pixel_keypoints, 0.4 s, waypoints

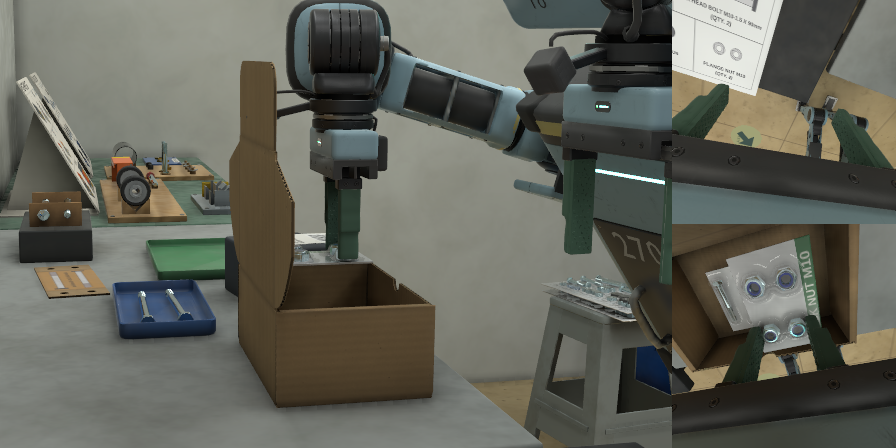R 6 20 1138, -1 99 15, -23 -14 96, 45. L 212 20 797, -1 99 15, -35 -15 93, 110. Base. Camera 320, 1 -99 -15

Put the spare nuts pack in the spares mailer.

R504443511508617519498603503 L793296499 B500500500
